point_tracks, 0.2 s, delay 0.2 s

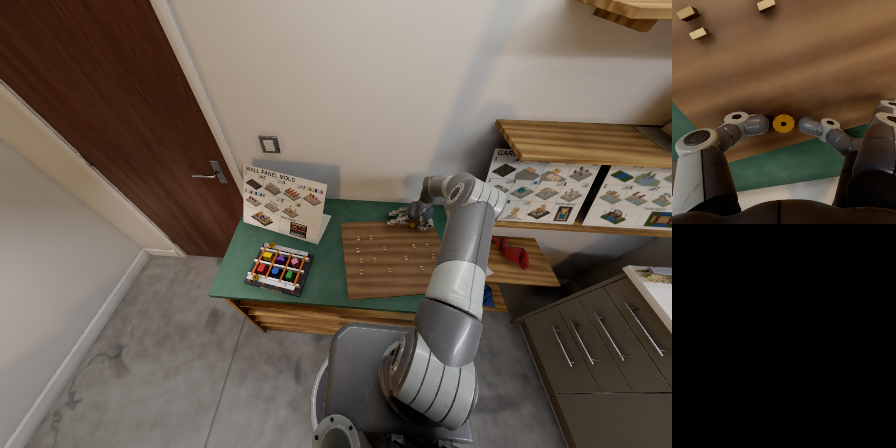R 388 10 1145, -5 59 80, -95 -27 14, 36, tips 0 -31 158, 30 122 159, 0 29 160, -30 122 159. Base. Camera 1792, 0 -61 -79
0: (419.2, 210.0, 1.049)
1: (416.4, 226.5, 1.141)
2: (405.4, 223.6, 1.149)
3: (0.000, -0.031, 0.158)
4: (0.030, 0.122, 0.159)
5: (0.000, 0.029, 0.160)
6: (-0.030, 0.122, 0.159)
base: (0.000, 0.000, 0.000)

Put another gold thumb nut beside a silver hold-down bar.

0: (419.0, 210.5, 1.052)
1: (415.5, 226.7, 1.145)
2: (406.0, 224.1, 1.152)
3: (0.000, -0.026, 0.158)
4: (0.030, 0.125, 0.156)
5: (0.000, 0.024, 0.160)
6: (-0.030, 0.125, 0.157)
